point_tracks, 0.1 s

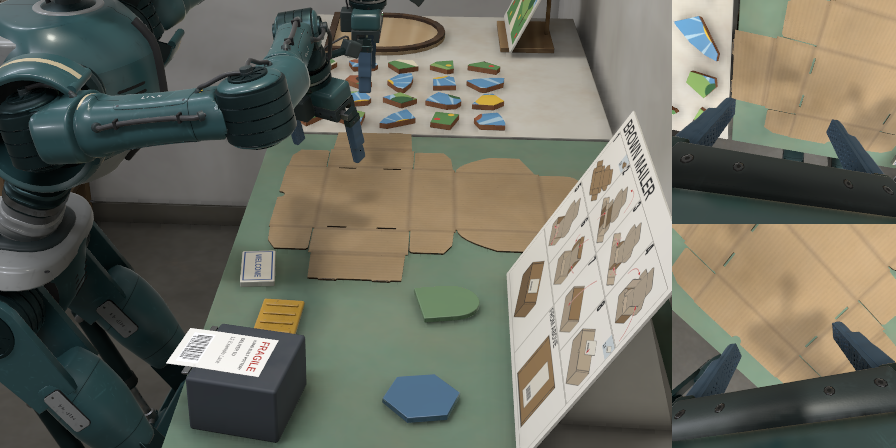R -13 -125 1702, 20 74 65, 79 27 -55, 110. L 54 -260 1870, 1 88 47, -9 47 -88, 110. Base. Camera 814, -1 -88 -47
0: (310.2, 80.5, 1.624)
1: (294.8, 133.8, 1.738)
2: (359.6, 153.1, 1.666)
10: (366.7, 4.3, 1.814)
11: (363.8, 85.7, 1.813)
12: (368.8, 59.5, 1.928)
base: (0.000, 0.000, 0.000)

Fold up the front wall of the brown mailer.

0: (303.7, 80.1, 1.618)
1: (284.8, 138.3, 1.725)
2: (346.0, 159.8, 1.647)
10: (366.7, 4.2, 1.814)
11: (363.8, 85.6, 1.813)
12: (368.9, 59.4, 1.927)
